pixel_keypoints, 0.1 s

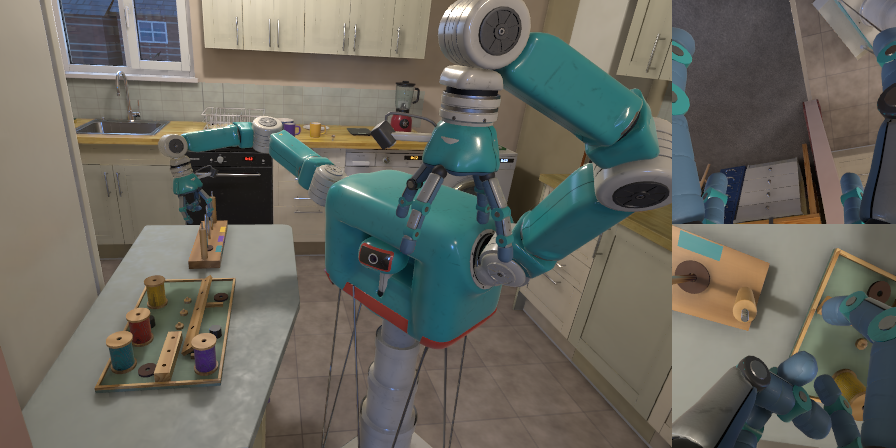R -421 -28 1299, 22 92 34, -25 39 -89, 3, tips 0 24 84, 40 0 123, 0 40 123, 14 0 97. L 134 6 507, -5 92 40, -64 -33 69, 126, tips 0 73 123, 73 0 123, 0 -73 123, -73 0 123. Base. Camera 703, 5 -92 -39

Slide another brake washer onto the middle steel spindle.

R347435473365490476358496471t500499501i500500500m500500500r501500498 L628354500 B500500500
